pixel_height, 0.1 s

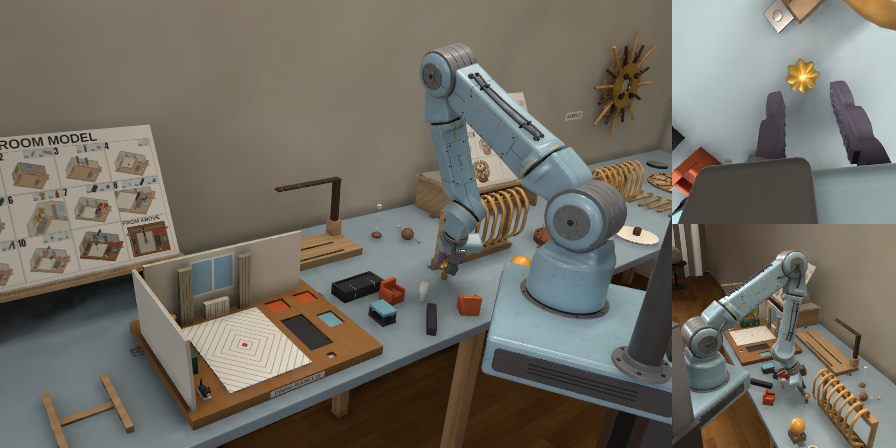R 324 654 1313, -5 88 47, 99 0 11, 35. Base. Camera 702, 3 40 92, 100 -7 0

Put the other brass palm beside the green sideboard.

R441260036500500500500 B500500500
